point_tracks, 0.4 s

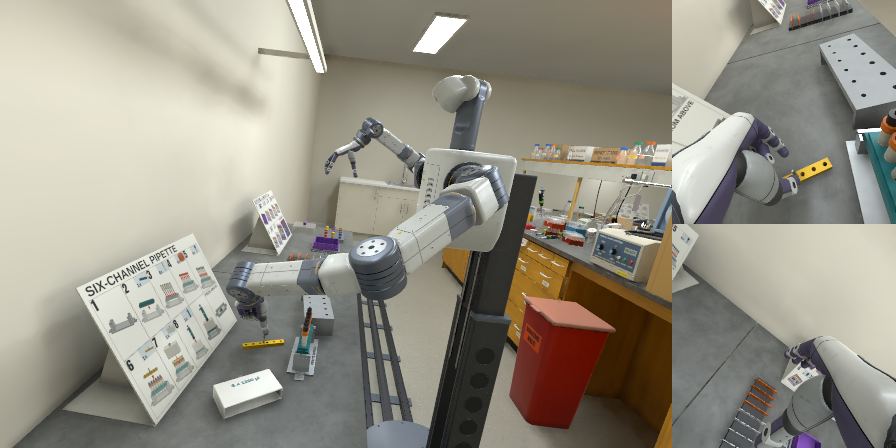R 23 -210 1425, -12 97 22, -99 -11 -4, 96, tips 15 -12 123, 21 106 124, 4 106 125, -13 107 122, -28 104 102. L -199 282 952, 17 93 32, 36 25 -90, 15, tips 15 -26 125, 15 -68 126, 6 -44 74, -10 -40 66, -21 -39 59. Base. Camera 565, 12 -97 -22
0: (344.0, 142.5, 1.399)
1: (354.4, 173.7, 1.427)
2: (326.5, 170.5, 1.422)
3: (0.015, -0.012, 0.123)
4: (0.021, 0.106, 0.124)
5: (0.004, 0.106, 0.125)
6: (-0.013, 0.107, 0.122)
7: (-0.028, 0.104, 0.102)
10: (252.2, 287.1, 0.914)
11: (264.1, 328.1, 0.937)
12: (262.0, 321.7, 0.968)
13: (0.015, -0.026, 0.125)
14: (0.015, -0.068, 0.126)
15: (0.006, -0.044, 0.074)
16: (-0.010, -0.040, 0.066)
17: (-0.021, -0.039, 0.059)
base: (0.000, 0.000, 0.000)

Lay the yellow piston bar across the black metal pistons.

0: (344.4, 142.4, 1.398)
1: (354.7, 173.7, 1.426)
2: (326.9, 170.4, 1.422)
10: (252.4, 288.6, 0.914)
11: (264.0, 329.8, 0.936)
12: (261.8, 323.3, 0.968)
15: (0.006, -0.043, 0.074)
